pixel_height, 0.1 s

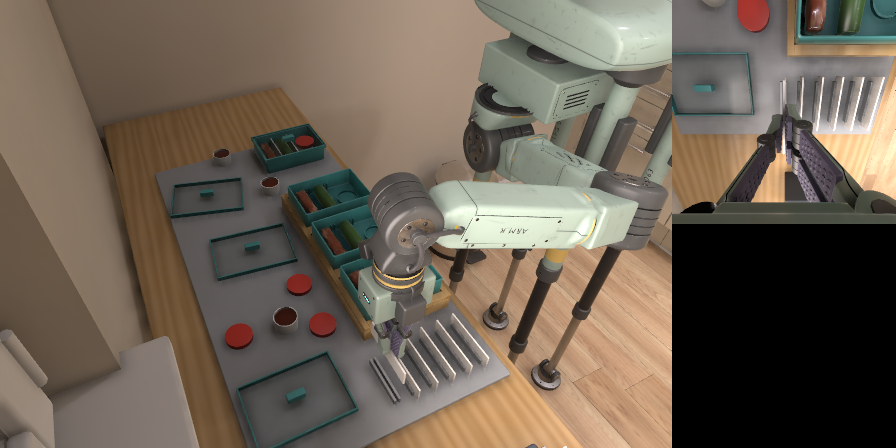R 74 601 406, 0 100 0, 91 0 42, 2. Base. Camera 715, 0 67 74, 100 0 0

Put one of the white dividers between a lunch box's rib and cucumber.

R387321129500500500498 B500500500
